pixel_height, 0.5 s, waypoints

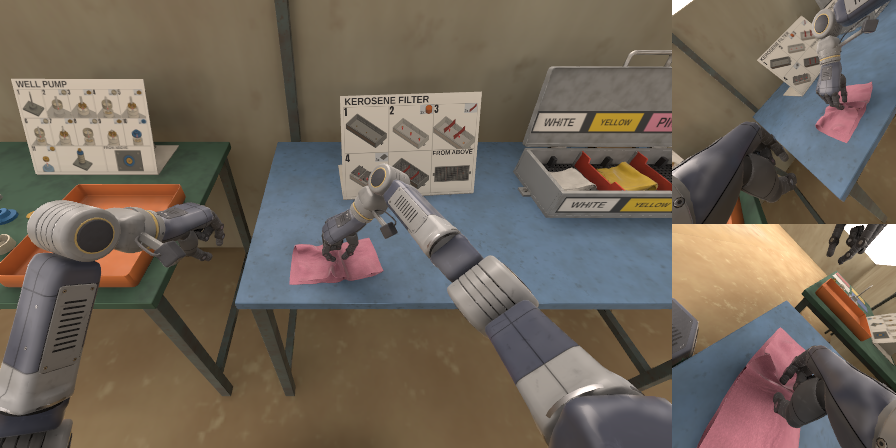R 10 601 478, 2 100 1, -98 2 -18, 4, tips 16 35 121, 17 64 123, 6 44 71, -10 40 63, -21 39 57. L -241 448 379, 7 99 16, -41 17 -90, 9, tips 15 -30 124, 15 -64 125, 6 -44 74, -10 -40 66, -21 -39 60. Base. Head 0 45. Camera 616, 0 71 70, 100 0 0

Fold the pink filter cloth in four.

R339256015500500500528t499481503i498516503m500500503r500500503l500500503 L212247167500500500501t500501500i500500500m500500500r500500500l501500499 B500500500
